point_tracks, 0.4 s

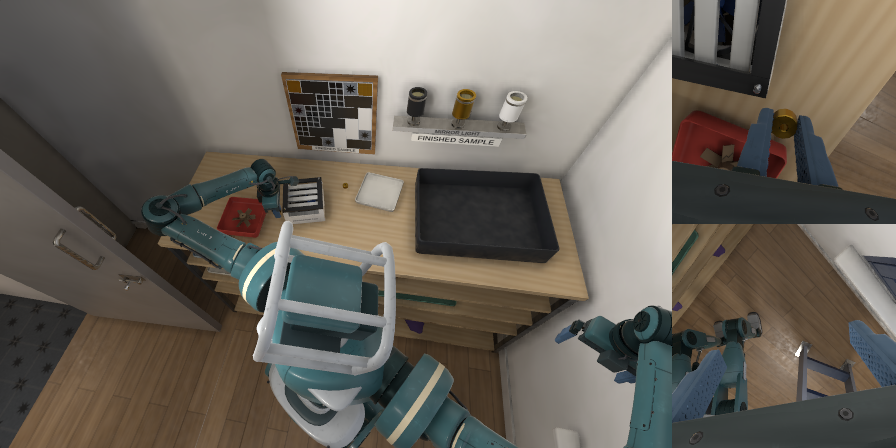R 537 281 695, 7 54 84, 74 53 -41, 110. L -207 -45 1166, 7 54 84, 7 83 -55, 20. Base. Camera 1055, -7 -54 -84
0: (627.3, 342.3, 0.594)
1: (557.8, 335.4, 0.721)
2: (623.1, 378.2, 0.668)
10: (268.8, 189.2, 1.066)
11: (276.5, 215.1, 1.155)
12: (276.9, 205.8, 1.177)
base: (0.000, 0.000, 0.000)

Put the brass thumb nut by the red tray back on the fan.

0: (627.3, 342.3, 0.594)
1: (557.7, 335.5, 0.721)
2: (623.0, 378.2, 0.668)
10: (275.9, 178.9, 1.070)
11: (283.8, 203.0, 1.166)
12: (282.3, 198.8, 1.176)
